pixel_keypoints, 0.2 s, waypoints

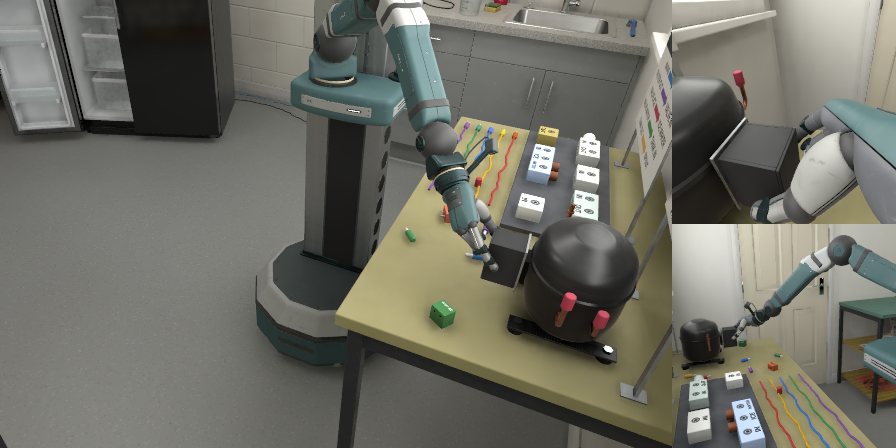R 287 49 919, 64 75 15, -42 51 -75, 43, tips 13 7 124, 15 87 126, 6 44 65. Base. Camera 643, 5 -82 -57

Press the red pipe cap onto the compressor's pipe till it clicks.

R611460503654519505647550501t502497500i501502500m500501506 B500500500
